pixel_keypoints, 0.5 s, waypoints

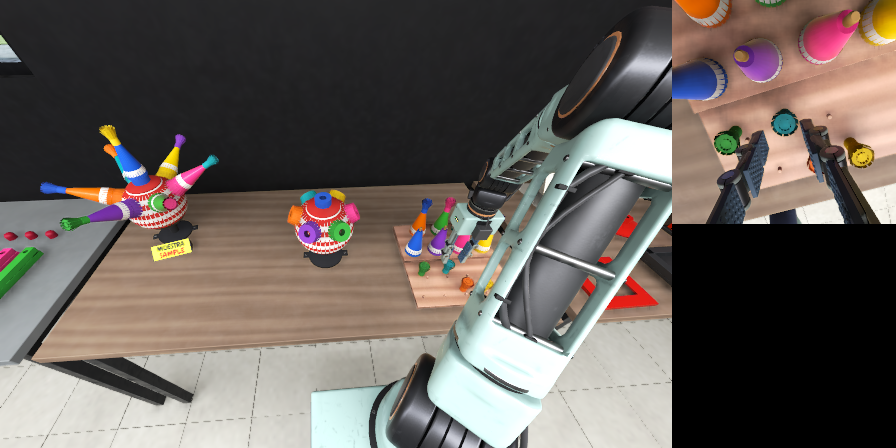R 346 93 726, 0 70 72, 100 -2 2, 40. Base. Camera 661, 0 -70 -71

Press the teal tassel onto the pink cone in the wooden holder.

R631510521 B500500500
